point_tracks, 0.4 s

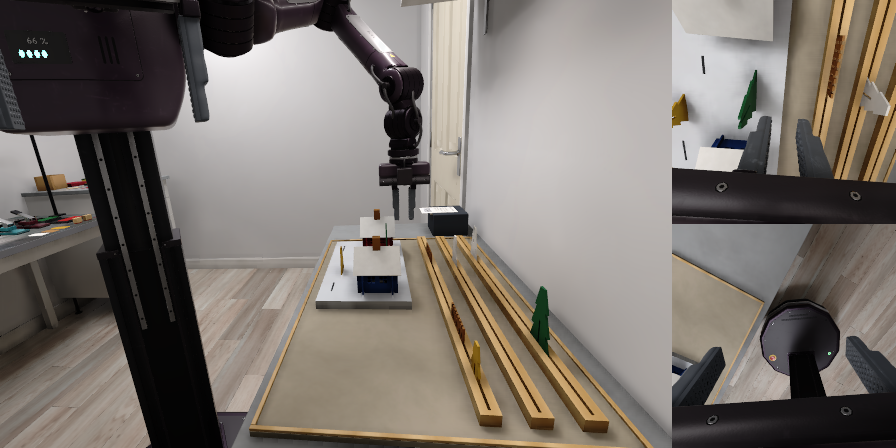R -166 -86 239, 6 96 27, -89 18 -41, 110. L 161 -23 762, 7 96 27, 99 -3 -14, 22. Base. Camera 349, -7 -96 -27
0: (64.1, -90.1, 0.206)
1: (204.3, 105.5, 0.266)
2: (-4.8, 110.5, 0.212)
10: (402.5, 162.1, 0.730)
11: (412.0, 213.1, 0.759)
12: (393.9, 213.7, 0.765)
base: (0.000, 0.000, 0.000)

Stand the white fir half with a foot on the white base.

0: (61.5, -90.6, 0.206)
1: (202.7, 105.0, 0.266)
2: (-6.9, 110.4, 0.212)
10: (446.8, 164.8, 0.744)
11: (454.8, 214.6, 0.773)
12: (436.7, 215.3, 0.779)
